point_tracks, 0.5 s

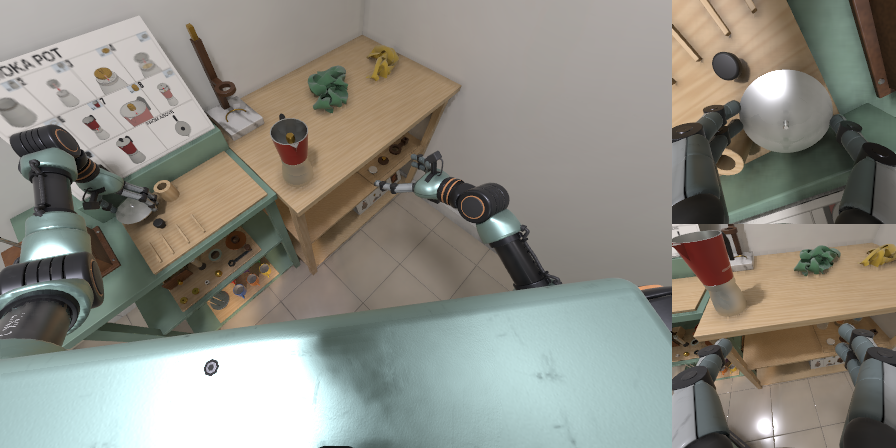R 169 -141 655, -53 -42 74, 80 -52 28, 118, tips 0 -68 145, 12 67 146, -12 67 146. L -586 -51 699, 0 46 89, -99 13 -7, 98, tips 0 61 145, 12 -54 146, -12 -54 147. Base. Camera 1429, 0 -47 -88
0: (434.0, 184.5, 0.567)
1: (378.0, 183.3, 0.635)
2: (415.2, 159.8, 0.674)
3: (0.000, -0.068, 0.145)
4: (0.012, 0.067, 0.146)
5: (-0.012, 0.067, 0.146)
10: (96.3, 179.9, 0.592)
11: (111.4, 208.2, 0.695)
12: (153.9, 203.0, 0.702)
13: (0.000, 0.061, 0.145)
14: (0.012, -0.054, 0.146)
15: (-0.012, -0.054, 0.147)
base: (0.000, 0.000, 0.000)

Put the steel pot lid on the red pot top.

0: (434.2, 184.6, 0.567)
1: (378.1, 183.4, 0.635)
2: (415.3, 159.9, 0.674)
3: (0.000, -0.069, 0.145)
4: (0.012, 0.067, 0.147)
10: (107.7, 157.2, 0.545)
11: (127.8, 184.3, 0.657)
12: (166.5, 177.6, 0.663)
13: (0.000, 0.052, 0.146)
14: (0.012, -0.048, 0.147)
15: (-0.012, -0.049, 0.147)
